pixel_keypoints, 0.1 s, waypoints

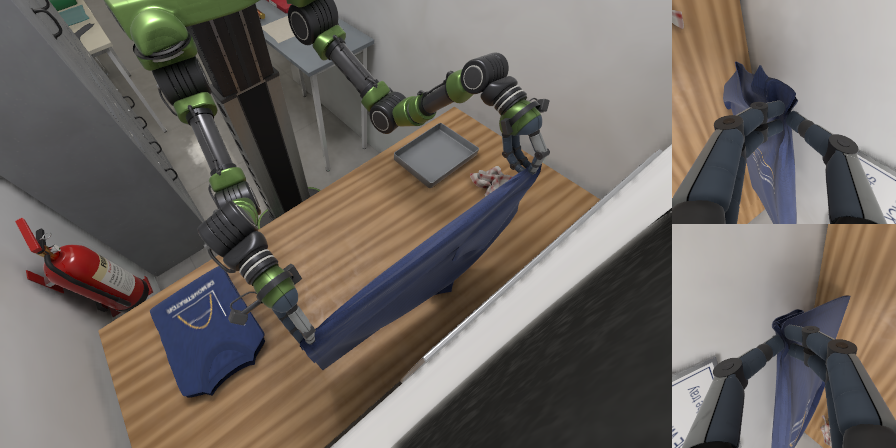R -53 201 566, 41 81 41, -53 -15 83, 0, tips 0 -7 145, 12 9 146, -12 10 146. L 444 -132 721, 42 81 41, 31 30 -90, 0, tips 0 10 145, 12 -7 147, -12 -7 146. Base. Camera 1049, -8 -52 -85

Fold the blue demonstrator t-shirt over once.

R431575613463645601459639599t500529482i500478488m500477489 L656348587667416586664415576t500470482i500524487m500521489 B500501500
